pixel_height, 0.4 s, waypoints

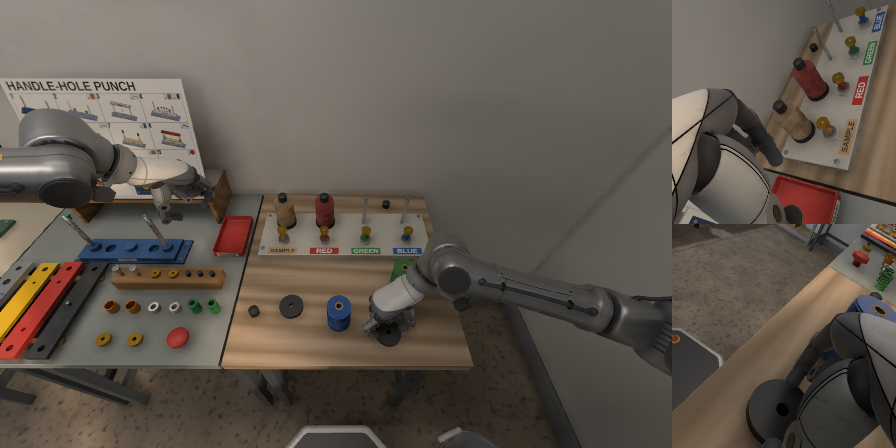R 118 641 243, 4 98 -20, -99 0 -17, 31, tips 14 17 125, 16 82 125, 7 47 72, -11 44 63. L -301 425 414, 0 100 0, -71 0 -70, 24, tips 15 -23 122, 17 -79 124, 7 -47 80, -11 -43 71. Base. Head 0 48. Camera 648, 0 74 67, 100 0 0

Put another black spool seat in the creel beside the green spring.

R388315050500504500485t500507500i501494499m500501496r500501498 L192211223500500500501t500501500i500500500m500500500r500500500 B500500500
